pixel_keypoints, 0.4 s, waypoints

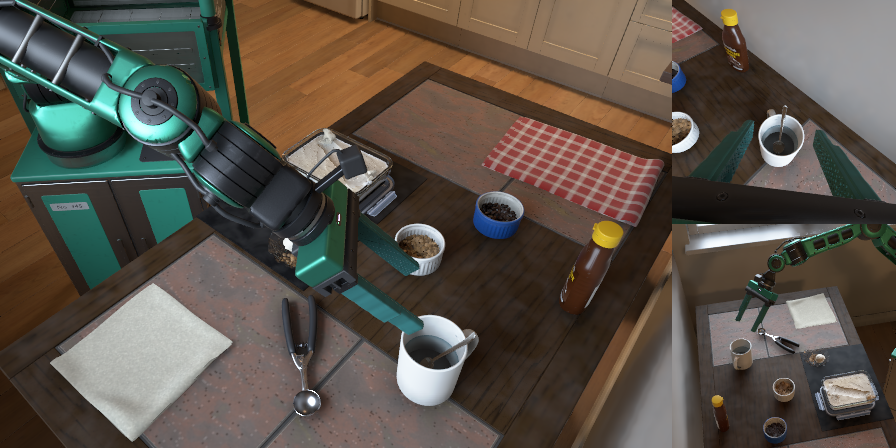R 91 87 670, 69 53 48, -5 71 -70, 80. Camera 1506, 0 -71 -71

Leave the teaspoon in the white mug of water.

done
